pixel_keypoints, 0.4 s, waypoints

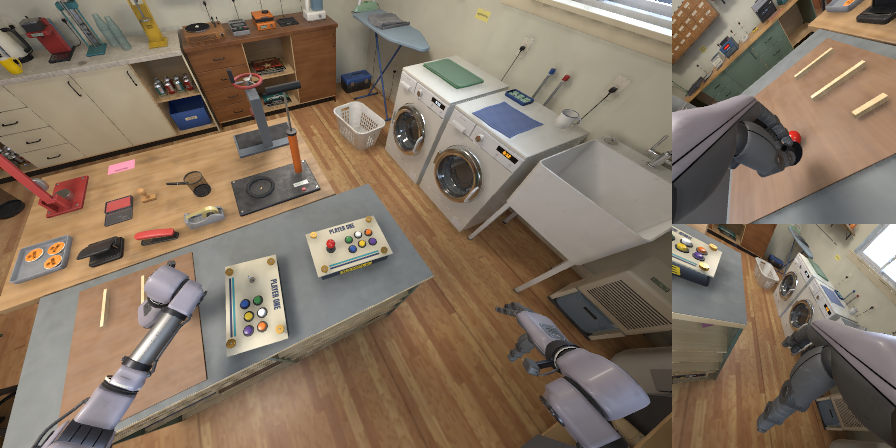R 459 290 600, 0 54 84, 20 -82 53, 96, tips 15 -12 123, 26 105 124, 5 106 125, -16 106 122, -40 102 103. L -535 283 723, 0 54 84, 90 -38 24, 6, tips 15 -36 124, 21 -58 125, 5 -57 125, -12 -41 57, -27 -39 52. Base. Head 11 57. Camera 855, 0 -54 -84

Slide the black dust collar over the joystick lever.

R704649500674696500665626500 L344588519368604513362606519t501487496i499506498m500506497r500499499l500499499 B500500500 E499500
